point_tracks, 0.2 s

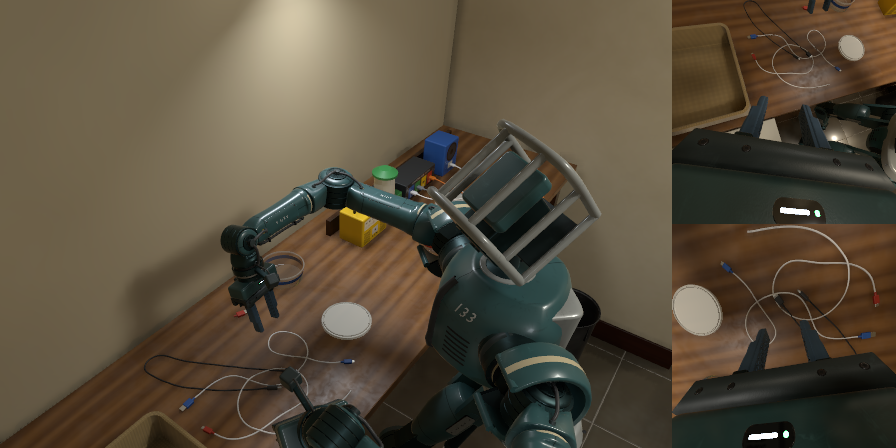R -158 216 1297, 22 87 43, -56 48 -68, 44. L -61 326 941, -29 24 93, 90 -25 35, 44. Base. Camera 1087, 0 -81 -58
0: (250.3, 274.3, 1.245)
1: (274.3, 310.3, 1.318)
2: (256.3, 327.0, 1.275)
10: (317.1, 428.1, 0.830)
11: (315.9, 414.5, 0.952)
12: (279.7, 428.9, 0.930)
base: (0.000, 0.000, 0.000)

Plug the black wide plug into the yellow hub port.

0: (248.0, 283.7, 1.262)
1: (275.6, 317.6, 1.333)
2: (260.6, 335.6, 1.287)
10: (316.8, 427.7, 0.830)
11: (315.6, 414.4, 0.953)
12: (279.5, 428.8, 0.930)
